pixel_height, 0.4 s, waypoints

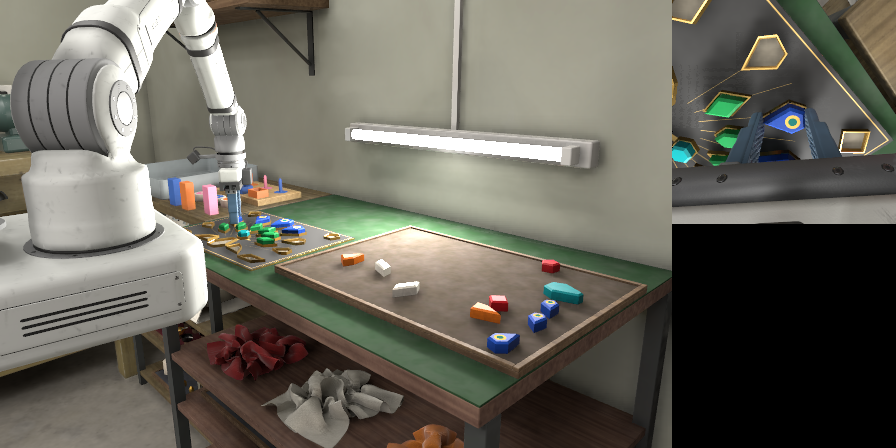R -250 330 1277, 0 100 0, -5 0 100, 41. Base. Camera 355, -1 27 96, 100 3 0

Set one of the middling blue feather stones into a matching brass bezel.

R235216023500500500510 B500500500
